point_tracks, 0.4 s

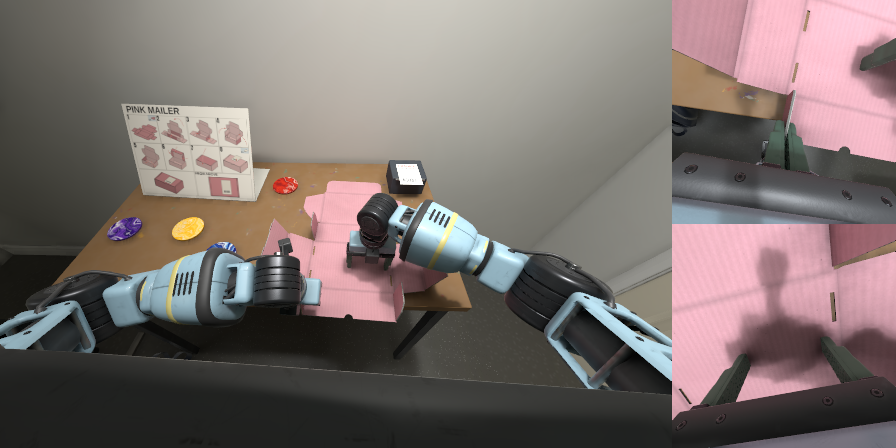R 89 114 661, 0 65 76, 100 6 -5, 92. L -83 170 553, 3 39 92, 100 5 -6, 2. Base. Camera 1372, 0 -65 -76
0: (371.8, 237.9, 0.569)
1: (346.8, 262.0, 0.664)
2: (386.7, 264.7, 0.658)
10: (289.1, 288.3, 0.443)
11: (304.6, 295.3, 0.553)
12: (295.3, 294.7, 0.554)
base: (0.000, 0.000, 0.000)

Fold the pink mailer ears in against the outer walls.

0: (371.8, 240.7, 0.578)
1: (346.8, 264.2, 0.672)
2: (386.0, 267.0, 0.668)
10: (295.2, 249.6, 0.480)
11: (306.2, 280.7, 0.565)
12: (296.8, 280.1, 0.566)
